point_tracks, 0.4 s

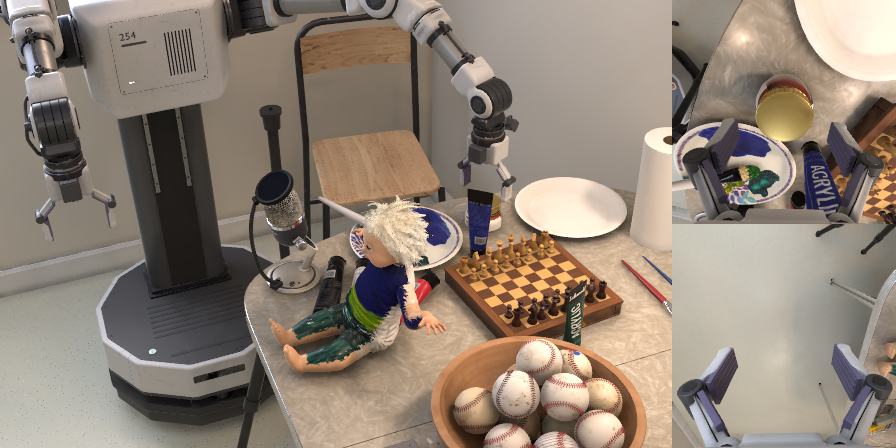R -448 13 1647, 5 82 57, 94 -22 24, 96. L 317 -71 1987, 5 82 57, 74 36 -57, 91. Camera 1171, -5 -82 -57
0: (66.2, 172.4, 1.579)
1: (46.9, 238.0, 1.633)
2: (113.5, 223.2, 1.661)
10: (486.9, 140.6, 1.919)
11: (506.3, 198.6, 1.956)
12: (463.0, 181.2, 2.019)

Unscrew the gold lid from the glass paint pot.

0: (66.1, 172.5, 1.579)
1: (46.9, 238.2, 1.633)
2: (113.5, 223.3, 1.661)
10: (486.4, 150.2, 1.932)
11: (505.5, 207.6, 1.969)
12: (463.1, 190.3, 2.032)
